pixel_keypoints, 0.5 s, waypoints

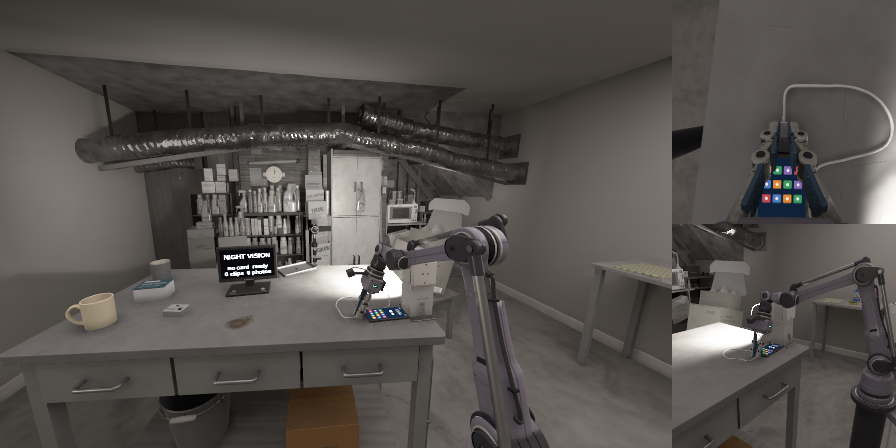R 82 313 796, -35 93 10, -17 -16 97, 11. Camera 465, 0 -99 -17

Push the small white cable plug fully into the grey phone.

R536584502525631508524627495
